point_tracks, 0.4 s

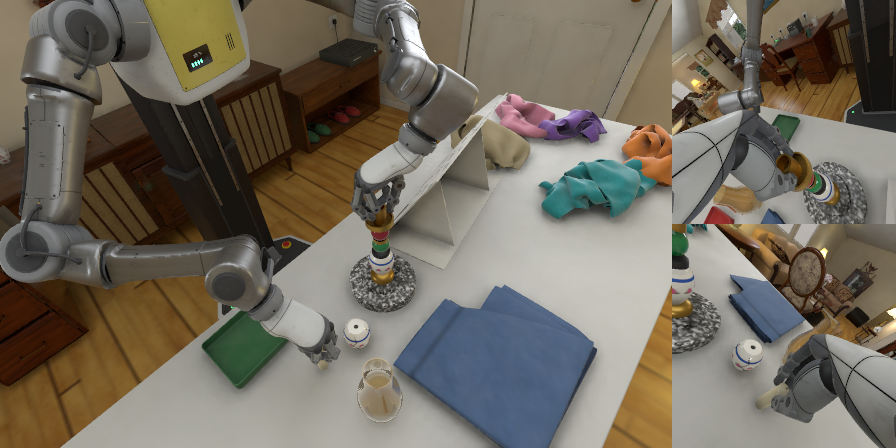R -35 238 663, 12 70 70, 90 22 -38, 14, tips 16 33 134, 25 62 135, 6 64 135, -11 47 61. L 84 -29 672, 12 71 70, 96 -25 9, 22, tips 15 -31 134, 26 -69 135, 7 -69 135, -11 -46 61. Camera 1492, -12 -70 -70
0: (305.6, 314.4, 0.579)
1: (309.4, 343.4, 0.670)
2: (324.8, 349.8, 0.657)
3: (0.016, 0.033, 0.134)
4: (0.025, 0.062, 0.135)
5: (0.006, 0.064, 0.135)
6: (-0.011, 0.047, 0.061)
10: (375.9, 156.1, 0.588)
11: (388.5, 205.4, 0.674)
12: (367.9, 210.7, 0.670)
13: (0.015, -0.031, 0.134)
14: (0.026, -0.069, 0.135)
15: (0.007, -0.069, 0.135)
16: (-0.011, -0.046, 0.061)

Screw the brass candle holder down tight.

0: (305.7, 314.2, 0.579)
1: (312.6, 344.5, 0.667)
2: (321.7, 348.3, 0.659)
3: (0.013, 0.041, 0.132)
4: (0.025, 0.058, 0.134)
5: (0.006, 0.061, 0.134)
10: (375.4, 156.9, 0.586)
11: (388.0, 203.5, 0.677)
12: (368.4, 213.3, 0.664)
13: (0.015, -0.029, 0.133)
14: (0.026, -0.072, 0.136)
15: (0.007, -0.072, 0.136)
16: (-0.011, -0.044, 0.061)
